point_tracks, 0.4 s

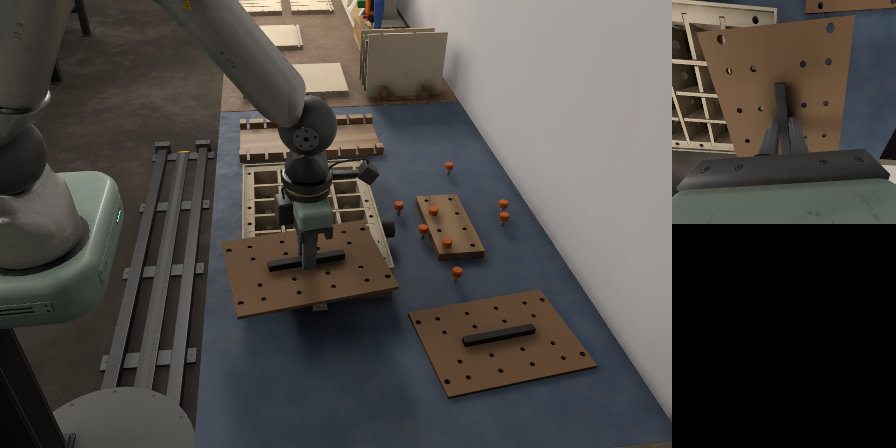R -44 50 891, -3 79 61, 28 59 -76, 14. Base. Camera 1458, 1 -80 -60
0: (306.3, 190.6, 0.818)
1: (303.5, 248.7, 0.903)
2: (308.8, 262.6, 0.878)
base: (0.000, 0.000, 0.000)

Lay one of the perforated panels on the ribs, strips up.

0: (312.1, 161.0, 0.888)
1: (310.2, 219.0, 0.971)
2: (311.7, 226.5, 0.955)
